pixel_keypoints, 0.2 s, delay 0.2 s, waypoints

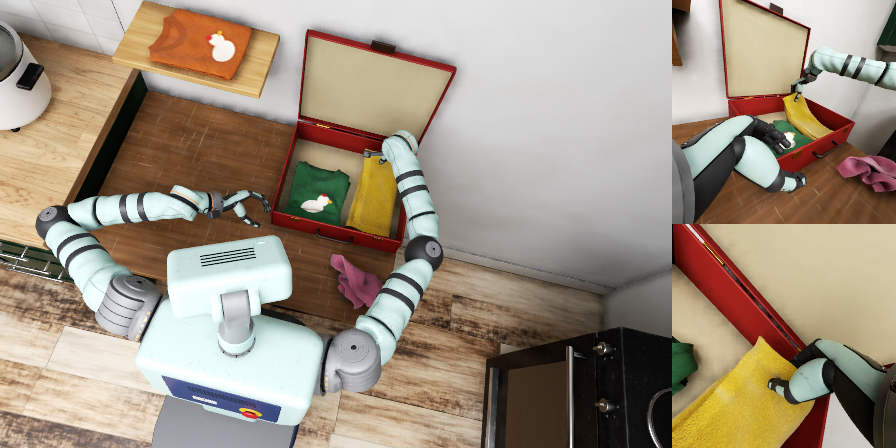R 142 -190 1337, -15 51 85, 17 -83 53, 1, tips 18 35 103, 13 51 105, 3 48 104. L -195 -20 1154, 64 61 47, -46 80 -39, 37, tips 12 -14 105, 18 -64 105, 3 -64 105. Base. Camera 2036, 12 -38 -92

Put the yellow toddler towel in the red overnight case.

R554374515544412520545407515t499524487i504479491m501494496 L391443500418502498432472501t500501500i500500500m500500500 B500499500
